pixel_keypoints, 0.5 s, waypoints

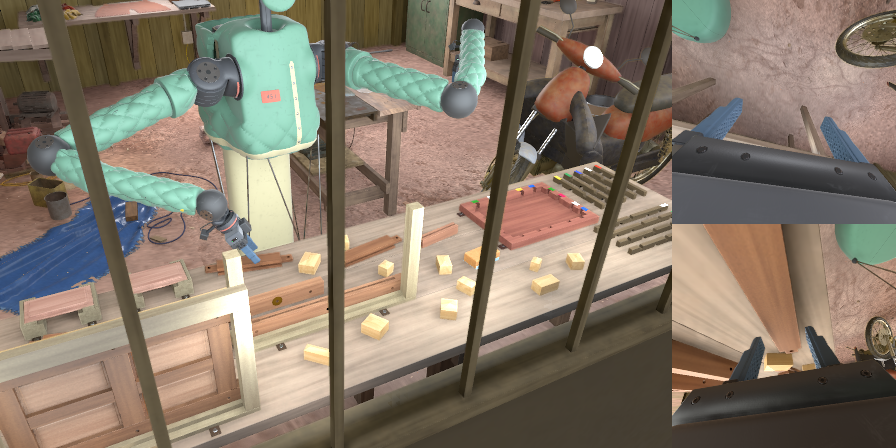R -245 86 1712, 49 67 56, -22 -52 82, 58. L 521 -559 2286, 0 84 54, 86 -28 43, 110. Base. Camera 1038, 0 -84 -54

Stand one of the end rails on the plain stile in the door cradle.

R395514509420563508417542508 L632246500 B500500500
